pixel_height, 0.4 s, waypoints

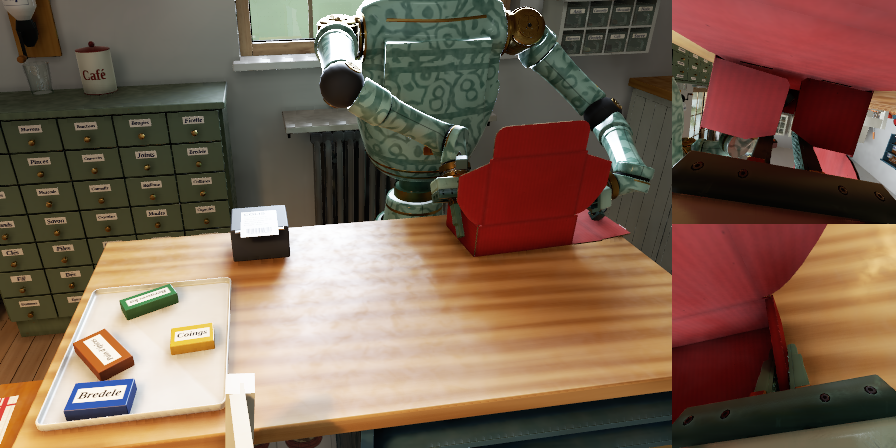R 273 562 1057, 10 78 -62, -98 -4 -20, 12. L 463 523 1112, -96 21 -19, 19 -2 -98, 24. Base. Camera 593, -1 45 89, 100 2 0

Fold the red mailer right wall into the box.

R464236018498500501498 L546205064500499500501 B500500500
